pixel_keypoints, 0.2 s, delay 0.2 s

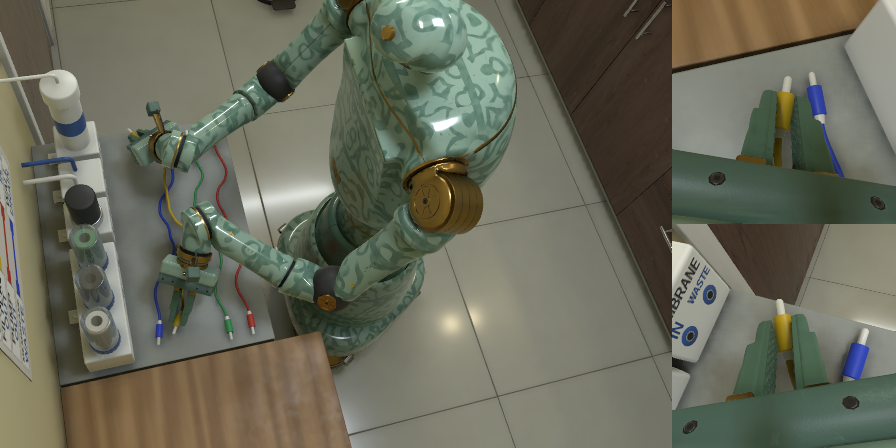R -452 -198 1659, -63 -24 74, 70 -58 41, 14. L -323 192 1498, -28 93 26, -96 -28 -3, 13. Base. Camera 1511, 15 -42 -89

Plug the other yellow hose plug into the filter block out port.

R333369474297372470303362467 L360534480331604482340611480 B500500500
